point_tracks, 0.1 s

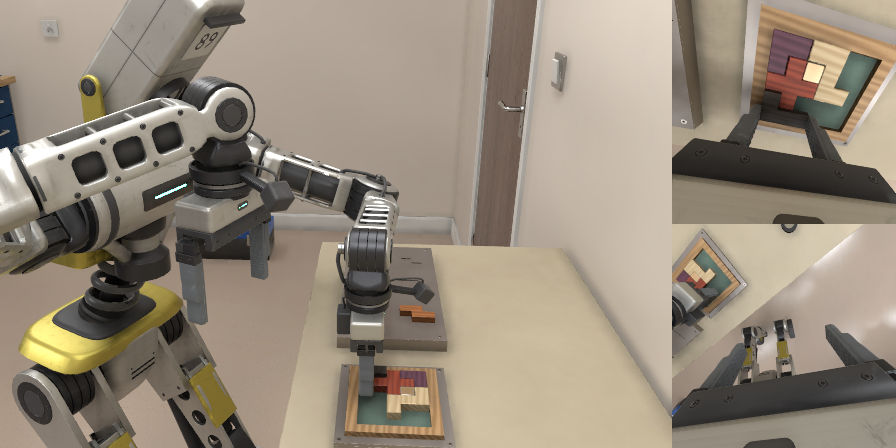R -122 75 741, 0 93 38, -46 33 -82, 110. L 47 230 988, 1 93 37, -6 37 -93, 62. Base. Camera 620, 0 -93 -37
0: (222.7, 189.3, 0.696)
1: (260.6, 265.9, 0.795)
2: (193.5, 313.1, 0.688)
10: (366.8, 303.7, 0.943)
11: (365.2, 388.7, 0.951)
12: (366.2, 357.4, 1.026)
base: (0.000, 0.000, 0.000)

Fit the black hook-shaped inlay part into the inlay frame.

0: (222.7, 189.5, 0.696)
1: (260.6, 266.0, 0.795)
2: (193.6, 313.3, 0.688)
10: (366.4, 305.7, 0.946)
11: (364.9, 388.6, 0.957)
12: (365.8, 360.6, 1.024)
